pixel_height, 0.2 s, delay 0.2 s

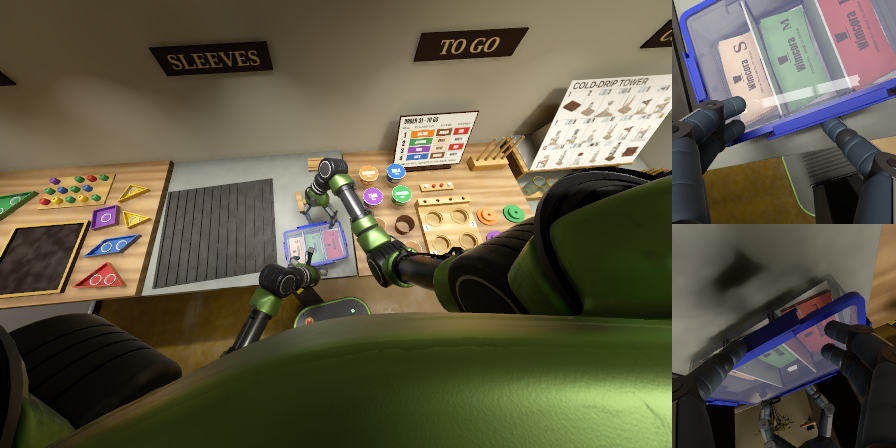R -58 802 371, 8 88 -47, 96 -20 -20, 68, tips 0 -43 145, 12 43 146, -12 41 147. L -100 802 205, -8 87 49, 96 20 -21, 69, tips 0 44 145, 12 -41 147, -12 -43 146. Base. Camera 867, 0 91 41, 100 0 0

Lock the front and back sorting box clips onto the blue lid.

R321225056499494502485t500501500i500496501m500499501 L307262056499494497483t500498501i500500500m500503501 B500500500
